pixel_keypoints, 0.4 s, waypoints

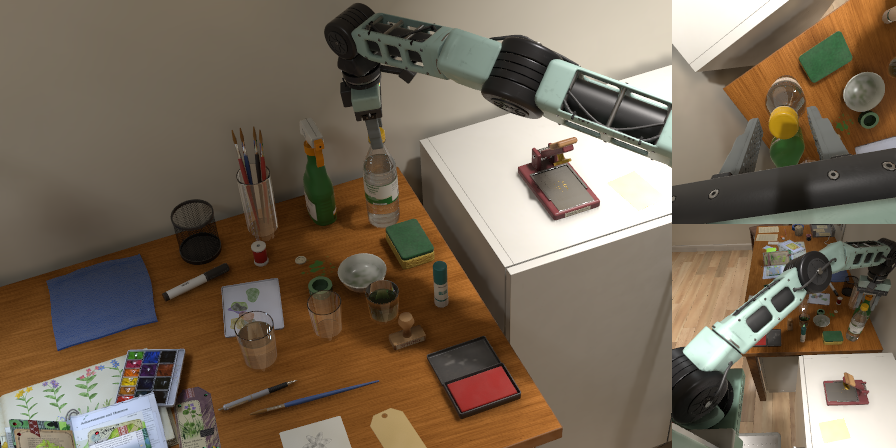R 74 -168 2052, 20 71 67, 0 68 -73, 50. Camera 2241, -10 -73 -68

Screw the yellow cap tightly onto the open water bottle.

R527279498538340498539376498
